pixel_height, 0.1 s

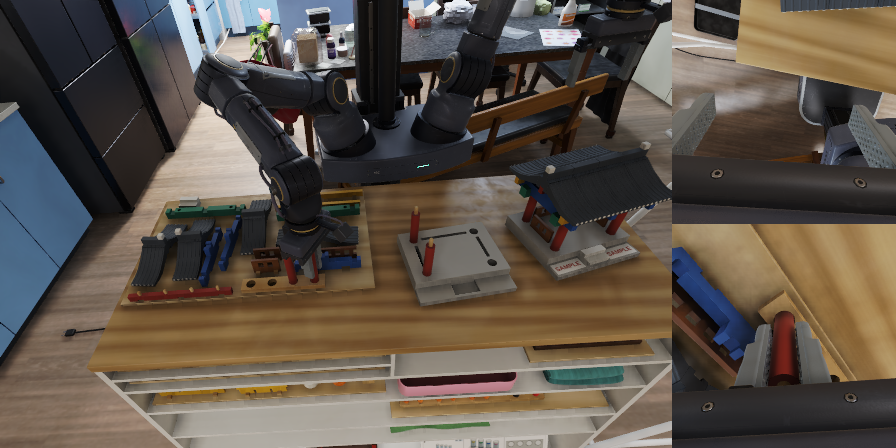R -94 591 509, 0 100 0, -48 0 -88, 19. L 537 363 809, 0 100 0, -99 0 -14, 110. Base. Camera 650, -5 68 73, 100 8 0

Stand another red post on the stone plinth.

R312267059500500500481 L597076287 B500500500
